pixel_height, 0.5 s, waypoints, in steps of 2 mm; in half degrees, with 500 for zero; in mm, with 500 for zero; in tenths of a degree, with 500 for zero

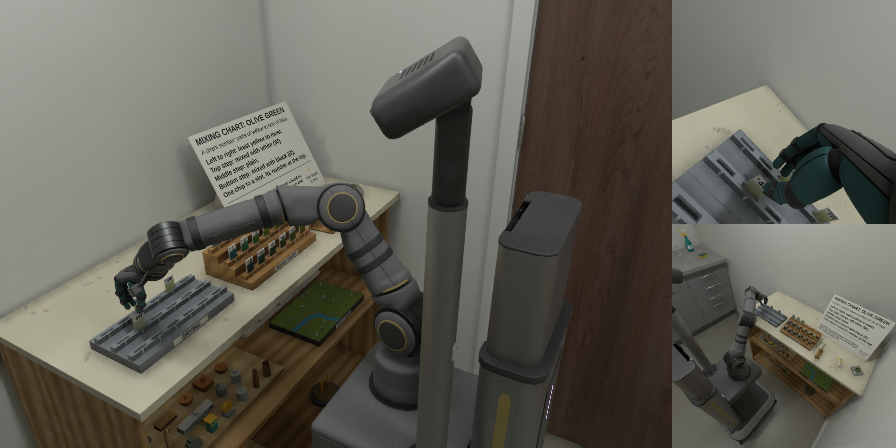R -427 645 902, -10 99 6, -85 -11 51, 16, tips 12 25 104, 18 54 106, 4 53 105. Base. Camera 1535, -1 46 89, 100 3 0

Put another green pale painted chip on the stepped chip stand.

R136314434500500500501t500500500i500501499m500500500 B500500500
